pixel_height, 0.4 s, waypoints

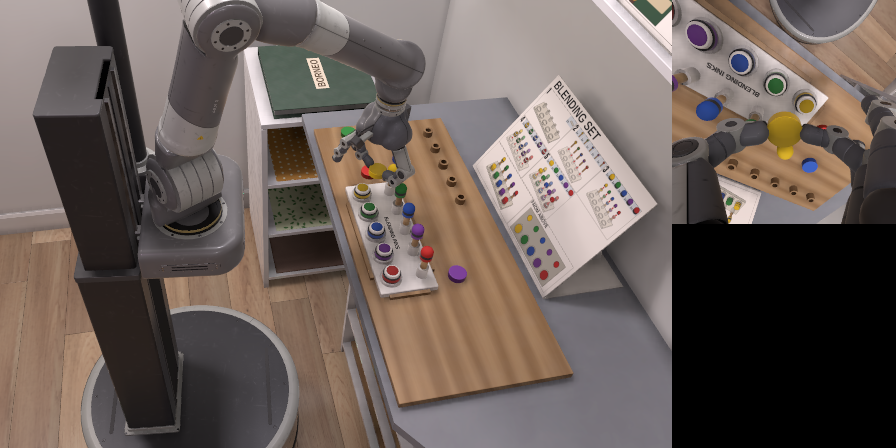R 157 961 1058, -2 100 2, -69 -3 72, 32, tips 0 -28 157, 30 95 177, 0 27 159, -30 94 176. Base. Camera 1098, 5 73 68, 100 -7 0

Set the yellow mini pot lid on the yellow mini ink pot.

R363176088500501500485t500512494i500500500m500480491r500500500 B500500501
